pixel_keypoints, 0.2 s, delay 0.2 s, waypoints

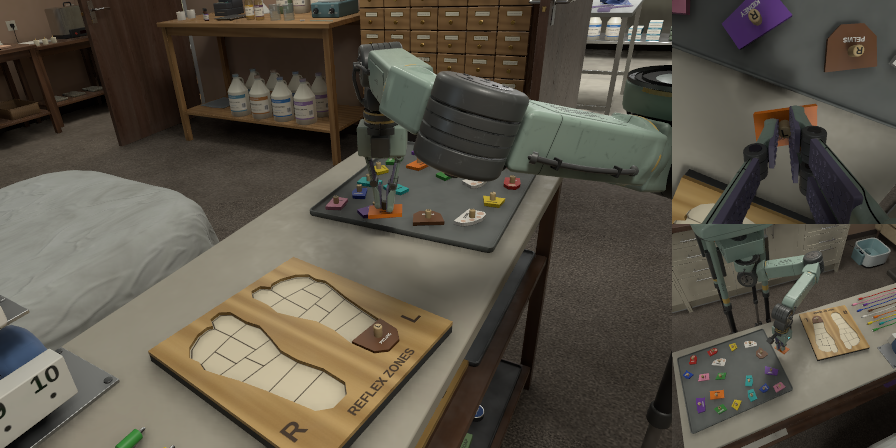R 91 -47 949, 7 88 48, 98 3 -19, 10. Base. Camera 503, -7 -88 -47

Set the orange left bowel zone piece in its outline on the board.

R533407385529507387541505395 B501500500
